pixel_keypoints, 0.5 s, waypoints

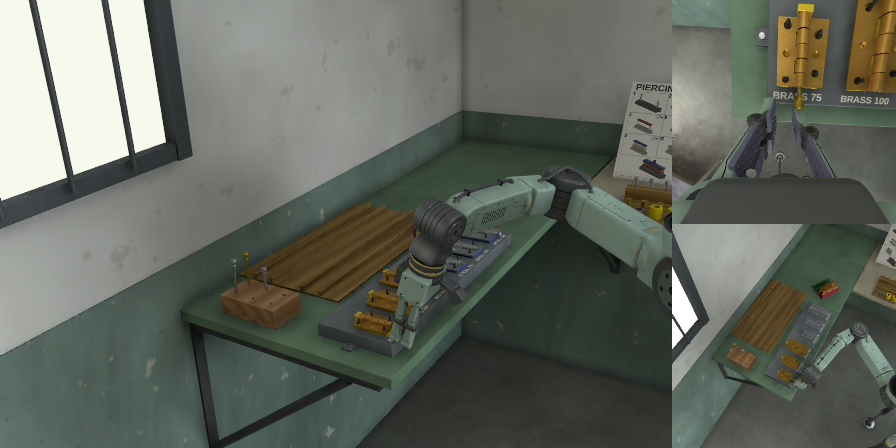R 132 203 1368, -19 84 51, 52 -36 77, 20. Base. Camera 768, -6 -92 -38

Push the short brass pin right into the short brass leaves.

R575580508555662508564647508 B500500500
